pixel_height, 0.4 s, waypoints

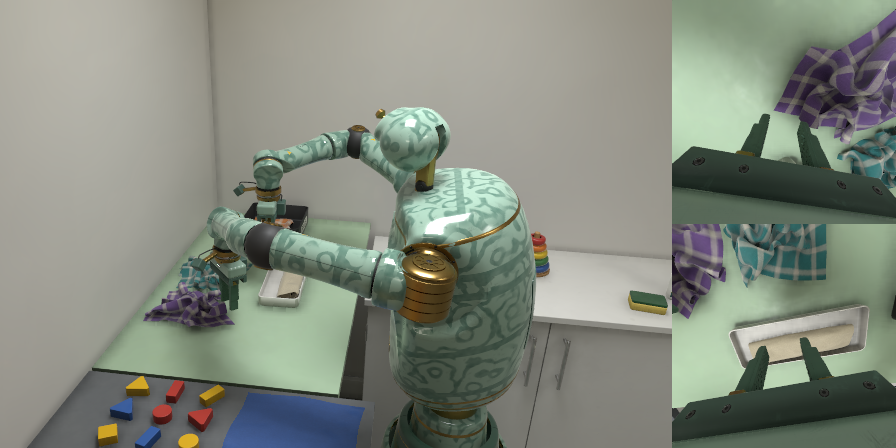R -162 714 1508, 1 100 1, 5 -1 100, 44. L -244 793 1304, -1 100 0, -57 0 82, 40. Base. Camera 857, 1 40 91, 100 -3 0

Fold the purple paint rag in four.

R269237142 L228312026500502500487 B500500500
